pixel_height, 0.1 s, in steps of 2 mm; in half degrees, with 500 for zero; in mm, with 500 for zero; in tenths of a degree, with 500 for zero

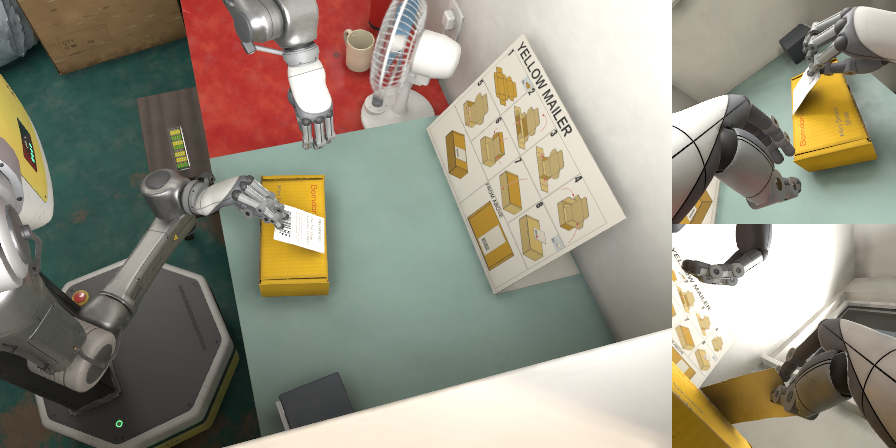R -72 909 479, 83 34 -44, 42 -90 10, 0, tips 18 45 133, 25 55 135, 3 55 136, -14 74 136. L -24 890 660, 0 100 0, -38 0 92, 25, tips 15 -30 134, 25 -71 136, 7 -71 135, -11 -72 131. Base. Camera 1823, 3 89 46, 100 -4 0

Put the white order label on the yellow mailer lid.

R277218457500499500500t506532484i494477488m503486492r500500500 L306133467500500500501t500500500i500500500m500500500r500500500 B500500500
